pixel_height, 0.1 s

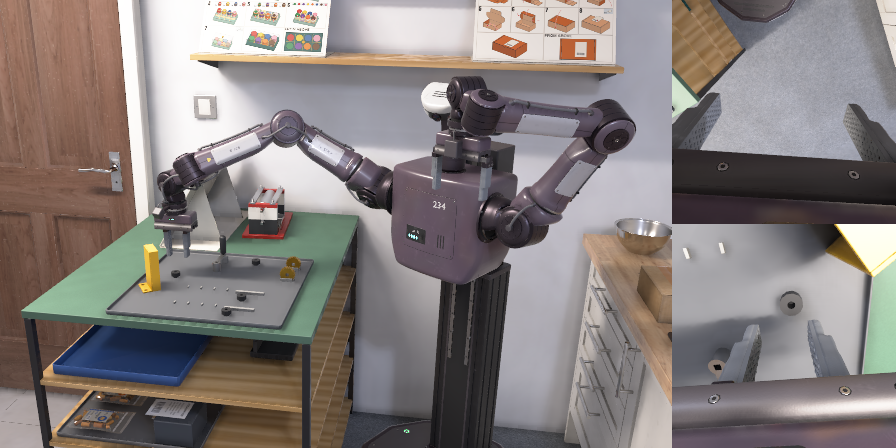R -439 701 1767, 1 100 0, -98 1 20, 41. L 274 395 1392, 0 100 0, 72 0 -70, 110. Base. Camera 779, 1 33 95, 100 -2 0

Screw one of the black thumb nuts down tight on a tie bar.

R174254072499497501500 L458188384 B500500500
